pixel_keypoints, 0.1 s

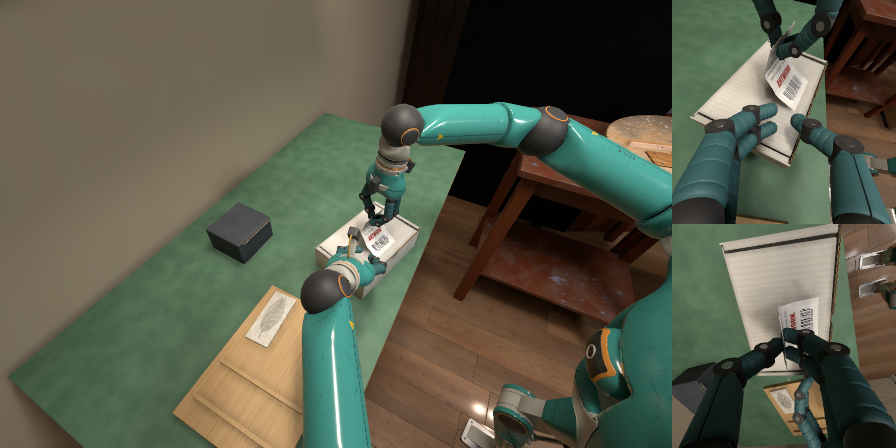R 90 -17 699, -10 65 75, 69 59 -42, 0, tips 0 -7 144, 12 5 146, -12 6 146. L 61 72 656, 33 -12 94, 93 22 -29, 14, tips 0 16 145, 12 -15 147, -12 -15 147. Base. Camera 641, 2 -69 -73

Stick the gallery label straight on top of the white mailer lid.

R546433518531486516538493517t500511495i500490496m500492497 L511571500536551499519544502t500500500i500501499m500500500 B500500500
